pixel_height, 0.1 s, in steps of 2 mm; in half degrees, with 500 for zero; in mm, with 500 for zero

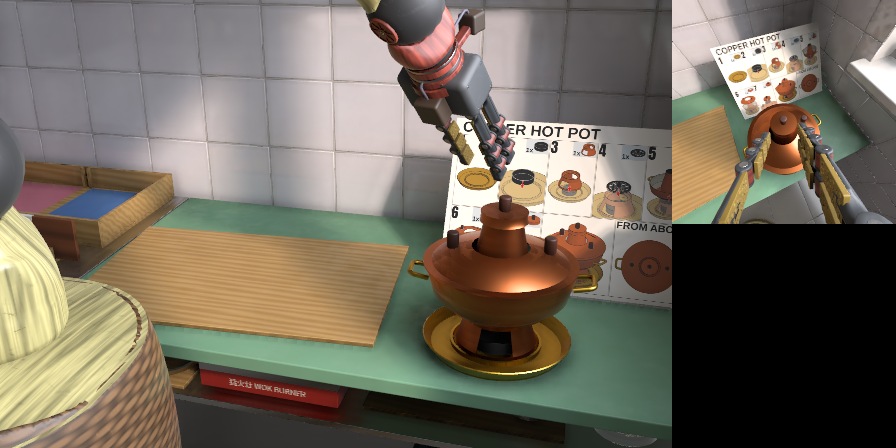R 183 311 957, 41 76 50, 77 0 -63, 42. Camera 1419, -1 39 92, 100 3 0

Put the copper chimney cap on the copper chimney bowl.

R468150561499500501536
